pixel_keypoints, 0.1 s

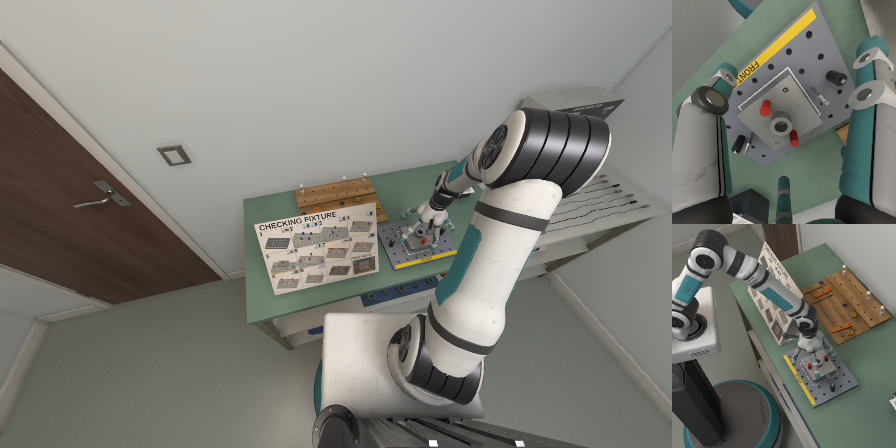R 344 17 891, -2 55 83, -24 -81 53, 158, tips 0 -89 147, 107 -35 134, 52 72 147, -52 72 147, -111 -36 131. Base. Camera 861, 0 -59 -81

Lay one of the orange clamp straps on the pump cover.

Rt500499500i506498495m501501499r499501499l498499498
